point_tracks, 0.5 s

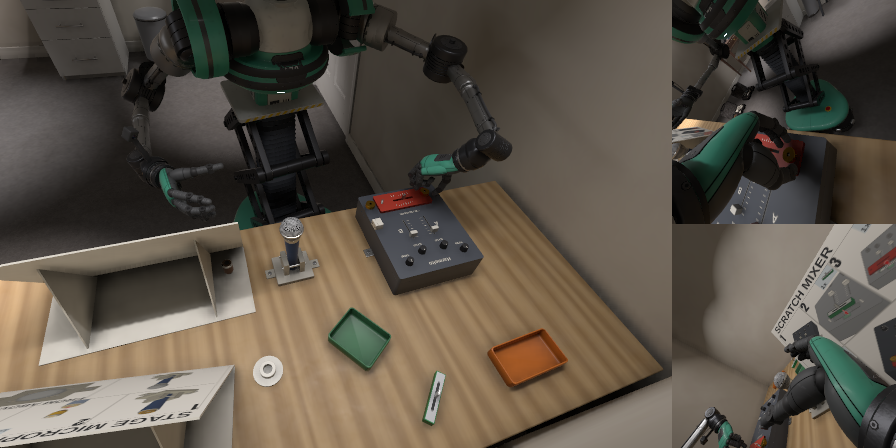R -263 -84 747, 100 -7 -5, 2 76 -65, 96, tips 15 -12 123, 21 106 124, 4 106 125, -13 107 122, -28 104 102. L 246 -98 949, -9 66 75, 86 43 -28, 34, tips 15 -23 124, 24 -72 125, 6 -71 125, -10 -40 66, -22 -39 59. Base. Camera 744, 8 -65 -76
0: (157.3, 188.0, 0.753)
1: (217.3, 166.1, 0.785)
2: (205.9, 203.3, 0.709)
3: (0.015, -0.012, 0.123)
4: (0.021, 0.106, 0.124)
5: (0.004, 0.106, 0.125)
6: (-0.013, 0.107, 0.122)
7: (-0.028, 0.104, 0.102)
10: (439.5, 151.0, 0.859)
11: (435.1, 190.9, 0.942)
12: (416.7, 182.8, 0.957)
13: (0.015, -0.023, 0.124)
14: (0.024, -0.072, 0.125)
15: (0.006, -0.071, 0.125)
16: (-0.010, -0.040, 0.066)
17: (-0.022, -0.039, 0.059)
base: (0.000, 0.000, 0.000)

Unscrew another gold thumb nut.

0: (157.2, 188.0, 0.753)
1: (217.2, 166.1, 0.785)
2: (205.8, 203.3, 0.709)
10: (438.3, 153.9, 0.866)
11: (431.6, 192.2, 0.951)
12: (418.1, 186.3, 0.962)
13: (0.015, -0.030, 0.124)
14: (0.024, -0.065, 0.125)
15: (0.006, -0.064, 0.125)
17: (-0.021, -0.040, 0.059)
